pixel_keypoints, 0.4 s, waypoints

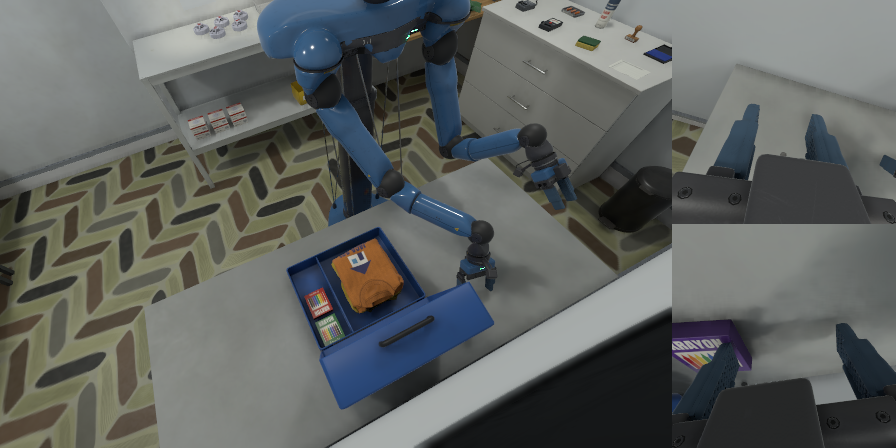R 467 221 1027, 14 88 46, 96 -23 14, 94. L 699 -70 937, 49 87 7, -83 49 -25, 46. Base. Camera 1823, -8 -55 -83

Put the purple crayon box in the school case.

R642546513624596513654583512 L708413501719472501733457501 B500500500
